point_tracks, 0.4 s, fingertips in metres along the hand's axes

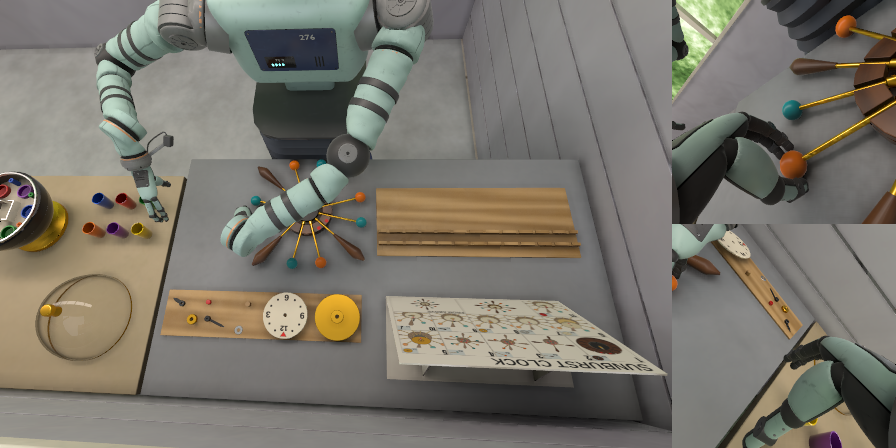R -448 -60 886, 5 35 93, 7 93 -36, 81, tips 13 -10 103, 18 89 104, 3 90 105. L -231 4 934, 6 35 93, 49 80 -34, 33, tips 12 -17 104, 20 -62 105, 5 -62 105. Base. Camera 1619, -6 -35 -93
0: (137.1, 178.5, 0.774)
1: (166.7, 183.2, 0.904)
2: (162.5, 218.0, 0.868)
3 thumb: (0.013, -0.010, 0.103)
4 index: (0.018, 0.089, 0.104)
5 middle: (0.003, 0.090, 0.105)
10: (237.4, 207.5, 0.822)
11: (255.8, 232.3, 0.926)
12: (247.9, 217.0, 0.943)
13 thumb: (0.012, -0.017, 0.104)
14 index: (0.020, -0.062, 0.105)
15 middle: (0.005, -0.062, 0.105)
base: (0.000, 0.000, 0.000)

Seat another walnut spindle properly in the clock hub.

0: (137.1, 178.6, 0.774)
1: (166.7, 183.3, 0.904)
2: (162.5, 218.0, 0.868)
10: (236.4, 206.6, 0.817)
11: (255.3, 232.2, 0.919)
12: (246.9, 215.8, 0.938)
13 thumb: (0.012, -0.015, 0.104)
14 index: (0.020, -0.064, 0.105)
15 middle: (0.005, -0.064, 0.105)
